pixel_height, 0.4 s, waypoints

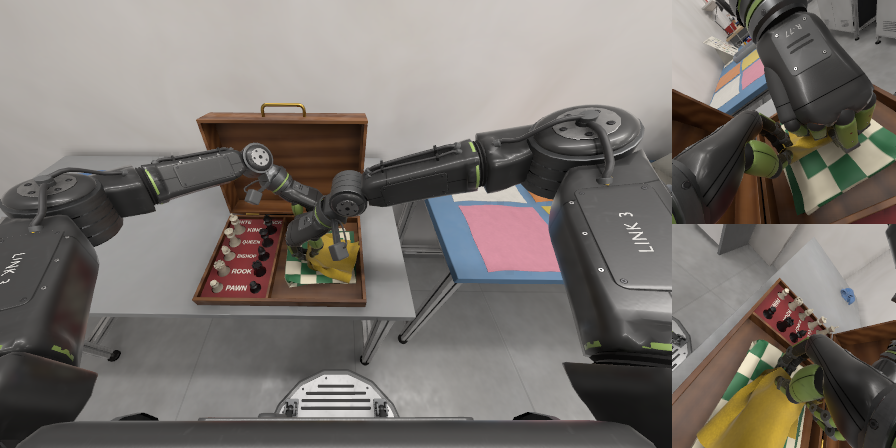R -65 467 310, 8 99 11, -100 8 3, 0, tips 16 41 123, 24 57 125, 6 56 124, -10 43 56, -22 42 51. L -64 469 397, 7 99 -10, -100 7 2, 0, tips 17 -44 122, 24 -57 124, 6 -57 124, -10 -43 56, -22 -42 51. Base. Head 0 49. Camera 533, 0 75 66, 100 0 0

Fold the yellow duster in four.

R304256058500503497499t503520491i498490496m499491496r500500500l501500500 L308230056500503497500t502483492i498510496m500508496r499500501l500500500 B500500500
